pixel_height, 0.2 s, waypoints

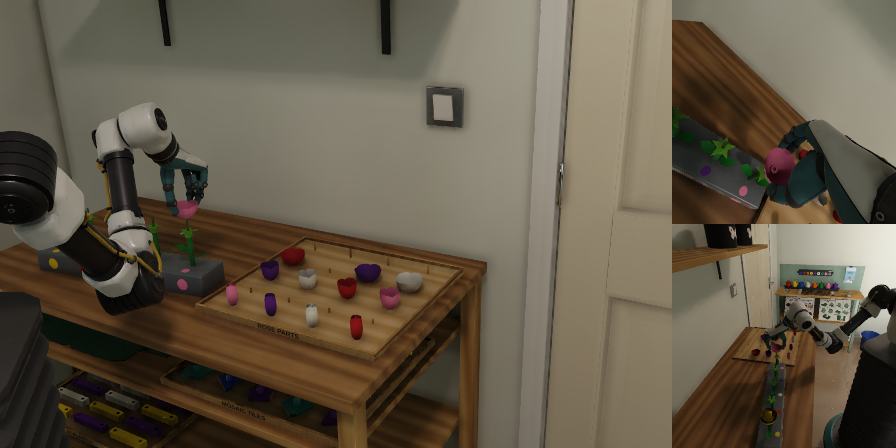R -345 501 1431, 1 100 0, 41 0 91, 50, tips 14 12 124, 23 77 126, 6 77 125, -10 41 60, -22 41 54. Base. Camera 693, -2 37 93, 100 5 0

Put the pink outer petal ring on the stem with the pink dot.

R184205186500500500486t501505499i500498499m500497500r500500500l500500500 B499500500
